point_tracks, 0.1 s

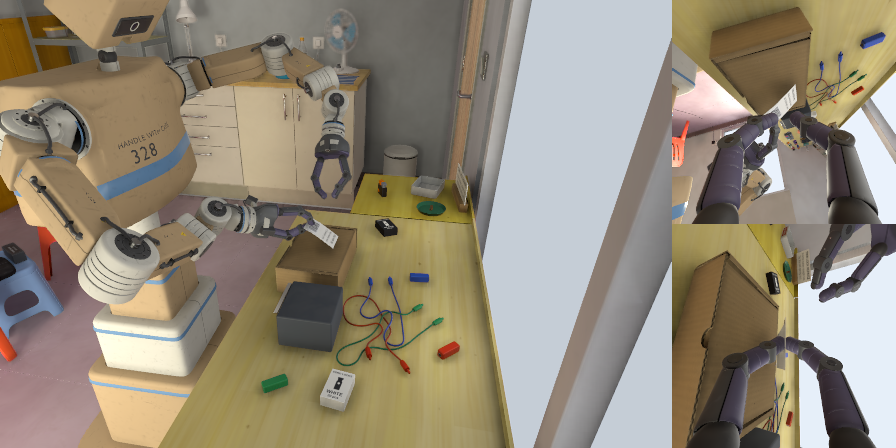R -67 1 1054, 82 6 57, 42 -75 -52, 0, tips 0 -5 145, 0 6 146. L -16 -78 1102, -6 98 -19, 92 -2 -38, 13, tips 0 15 146, 0 -14 147. Base. Camera 633, 0 -88 -48
0: (261.2, 219.9, 0.986)
1: (305.4, 226.4, 1.060)
2: (308.6, 220.2, 1.049)
3: (0.000, -0.005, 0.145)
4: (0.000, 0.006, 0.146)
10: (331.2, 146.6, 1.125)
11: (334.5, 191.5, 1.096)
12: (322.5, 192.1, 1.108)
13: (0.000, 0.015, 0.146)
14: (0.000, -0.014, 0.147)
base: (0.000, 0.000, 0.000)

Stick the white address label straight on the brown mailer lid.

0: (261.2, 220.8, 0.985)
1: (305.4, 227.2, 1.058)
2: (308.6, 221.0, 1.048)
3: (0.000, 0.009, 0.137)
4: (0.000, -0.017, 0.133)
10: (331.3, 146.6, 1.123)
11: (334.5, 191.6, 1.094)
12: (322.5, 192.2, 1.106)
14: (0.000, -0.015, 0.147)
